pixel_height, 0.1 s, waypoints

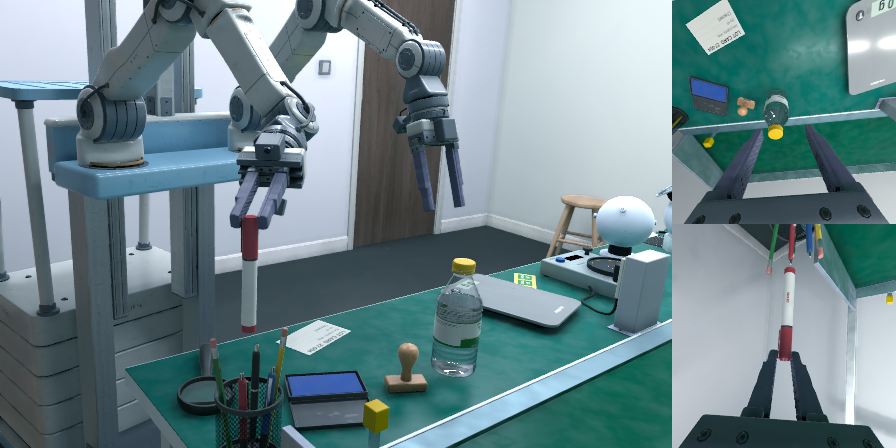R -87 173 659, -10 32 -94, 99 -3 -12, 19. L 192 221 1000, 20 94 -28, 81 0 59, 61. Camera 486, 1 26 97, 100 -5 0

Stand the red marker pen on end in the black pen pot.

R250250273501500500481 L443201265500500500500
